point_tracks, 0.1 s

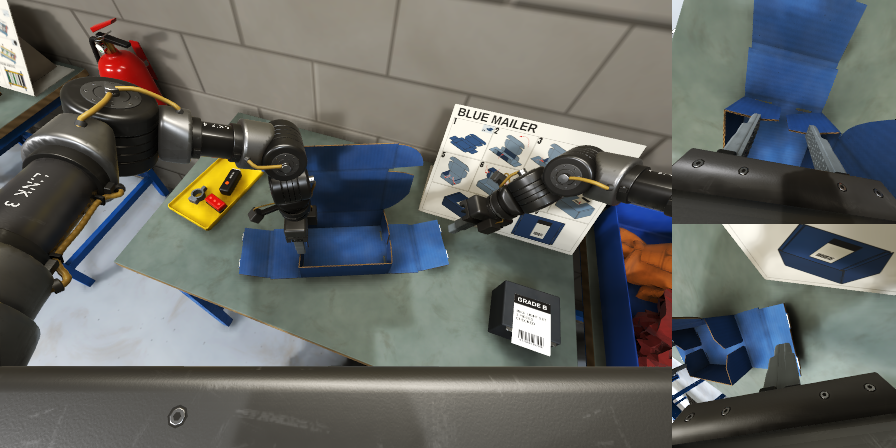R 301 11 770, -44 37 81, 90 21 39, 0. L -87 32 758, 1 53 85, -4 -85 53, 64. Base. Head 0 58. Camera 743, 0 -53 -85
0: (494.4, 207.6, 0.673)
1: (450.2, 226.4, 0.766)
2: (456.1, 228.0, 0.774)
10: (294.6, 208.6, 0.656)
11: (300.8, 221.6, 0.780)
12: (300.1, 250.7, 0.736)
base: (0.000, 0.000, 0.000)
head: (0.001, 1.013)

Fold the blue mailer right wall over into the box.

0: (489.7, 216.8, 0.718)
1: (446.8, 231.5, 0.810)
2: (452.1, 233.1, 0.819)
10: (294.6, 211.0, 0.664)
11: (300.6, 223.6, 0.788)
12: (299.9, 252.8, 0.743)
